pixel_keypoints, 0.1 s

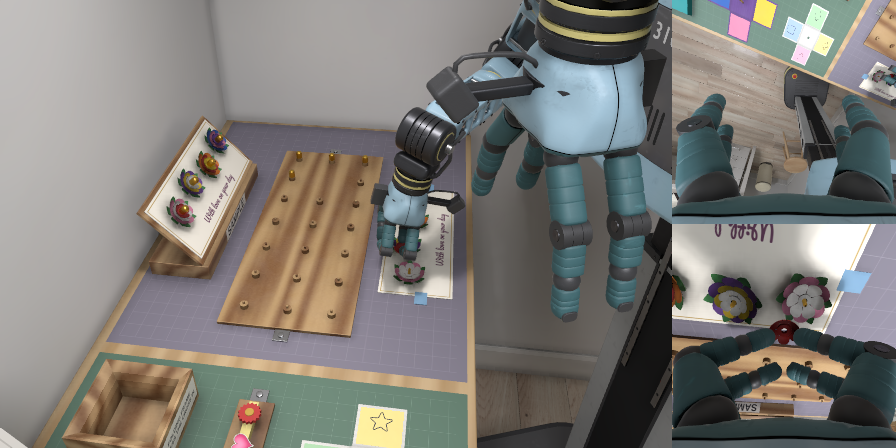R 89 43 1035, -18 77 62, -2 62 -78, 14, tips 19 -15 109, 19 16 109, -19 10 107, -19 -10 107. L 144 3 433, 2 78 62, -20 -60 77, 112, tips 19 66 131, 19 -66 131, -19 -66 131, -19 66 131. Base. Camera 715, -2 -78 -62

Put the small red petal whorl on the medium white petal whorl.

R577471488559549486558561497t500502499i500494496m500500500r500500500 L743265500 B500500500
